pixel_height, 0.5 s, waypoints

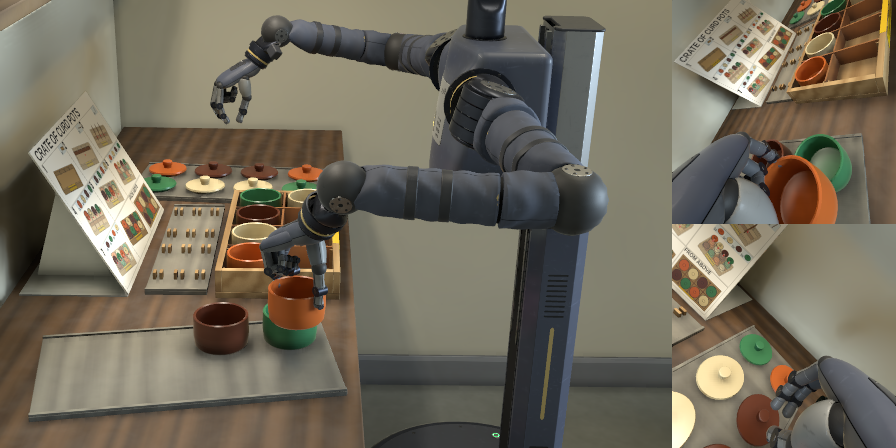R -227 608 2196, -1 100 -1, -98 -1 -19, 15, tips 15 32 125, 24 61 125, 6 62 125, -10 40 66, -21 39 60. L -46 637 1334, 0 100 -1, 71 0 -70, 53, tips 15 -1 125, 15 -93 126, 7 -43 66, -10 -41 59, -21 -40 53. Base. Camera 762, 1 37 93, 100 -2 0

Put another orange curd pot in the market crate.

R232117153500500500501t500500500i500500500m500500500r500500500l500500500 L289254128500500500486t501480500i501520501m500499497r500499498l500499497 B500500500
